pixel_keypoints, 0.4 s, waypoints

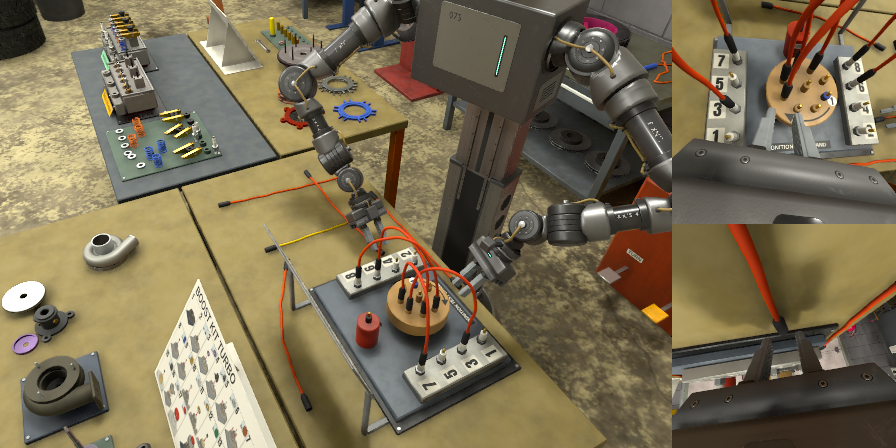R 129 58 1479, 42 91 7, 80 -40 45, 32. L 298 149 1183, -63 67 39, -26 -65 71, 24. Base. Camera 1876, 2 -74 -68

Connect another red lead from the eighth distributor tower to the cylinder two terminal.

R526481510534540510548529509 L661543500 B500500500
